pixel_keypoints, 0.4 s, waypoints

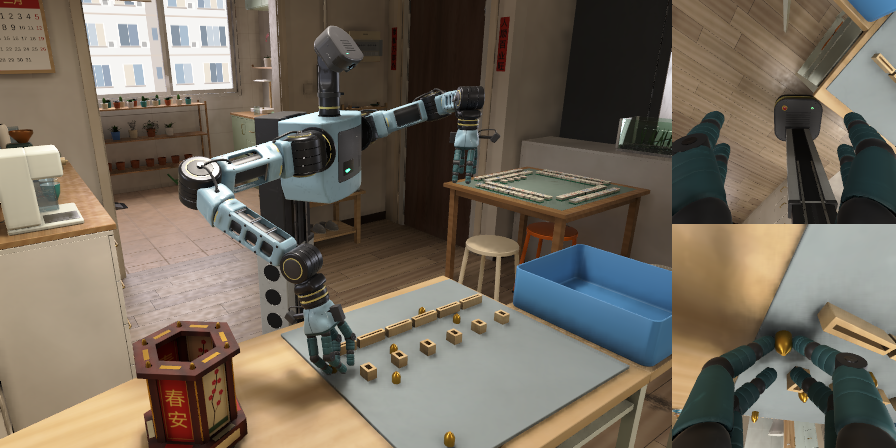R 6 285 1009, 34 94 11, 51 -28 81, 15, tips 19 -16 131, 19 15 132, -19 14 131, -19 -15 131. L 383 -148 1470, 1 95 32, -37 30 -88, 112, tips 19 66 131, 19 -66 131, -19 -66 131, -19 66 131. Base. Camera 620, -1 -95 -32

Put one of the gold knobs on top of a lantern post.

R482620496499704502504697491t500506497i500490496m500491496r500508497 L629364500624432500629418500 B500499500
